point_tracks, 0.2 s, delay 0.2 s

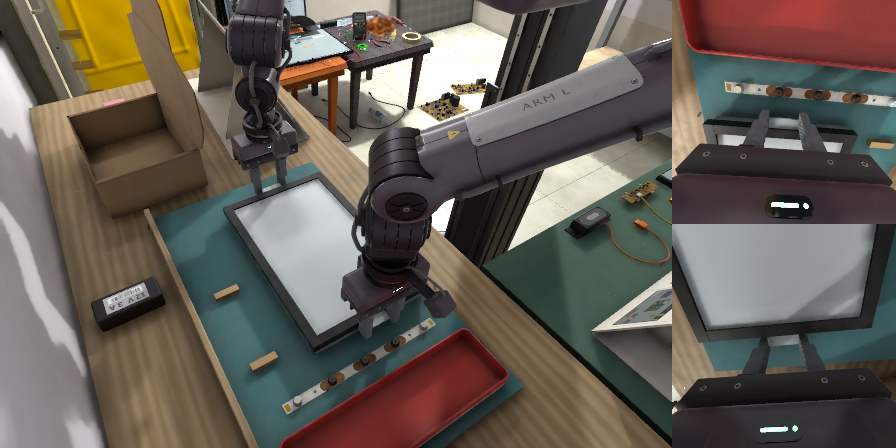R -131 -77 851, -2 70 71, -85 37 -38, 39. L 64 143 633, -1 70 71, -85 37 -38, 39. Base. Camera 593, 2 -70 -71
0: (262.7, 132.8, 0.766)
1: (282.4, 179.4, 0.862)
2: (255.3, 189.3, 0.840)
10: (386.4, 268.7, 0.548)
11: (361.8, 329.1, 0.621)
12: (394.2, 310.6, 0.644)
base: (0.000, 0.000, 0.000)

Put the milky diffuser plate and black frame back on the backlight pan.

0: (262.8, 132.6, 0.766)
1: (285.8, 177.9, 0.865)
2: (251.8, 190.3, 0.837)
10: (385.9, 268.9, 0.548)
11: (357.2, 331.5, 0.619)
12: (397.7, 308.4, 0.647)
